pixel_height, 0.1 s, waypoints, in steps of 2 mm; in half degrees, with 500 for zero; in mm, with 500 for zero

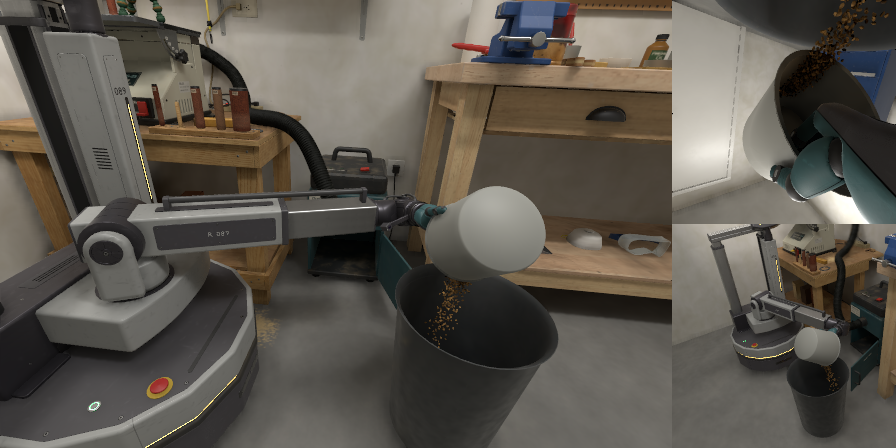R 239 253 573, -14 -73 -66, 64 44 -63, 0, tips 15 41 122, 20 55 121, 4 52 123, -13 53 119, -27 54 107. Camera 842, 2 45 89, 100 -4 0

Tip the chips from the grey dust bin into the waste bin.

R445211295484495508501t499530483i500485494m501491495r501494498l500500500
